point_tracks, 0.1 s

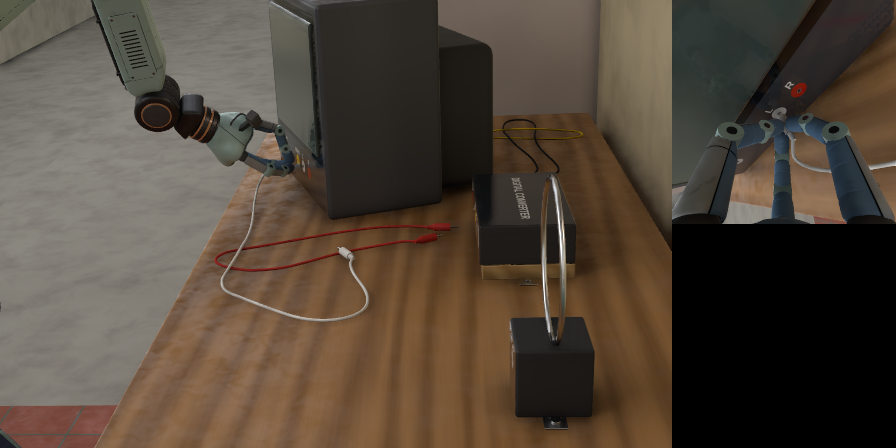R -87 -106 1736, 82 37 43, -43 90 5, 6, tips 0 -9 142, 11 4 144, -11 4 144. Base. Camera 569, -6 -93 -35
0: (225.8, 134.5, 1.685)
1: (288.4, 156.1, 1.736)
2: (282.1, 169.2, 1.737)
3: (0.000, -0.009, 0.142)
4: (0.011, 0.004, 0.144)
5: (-0.011, 0.004, 0.144)
base: (0.000, 0.000, 0.000)

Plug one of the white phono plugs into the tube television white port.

0: (224.8, 133.2, 1.697)
1: (287.7, 157.7, 1.739)
2: (283.1, 168.0, 1.738)
4: (0.004, 0.002, 0.140)
5: (-0.004, 0.002, 0.141)
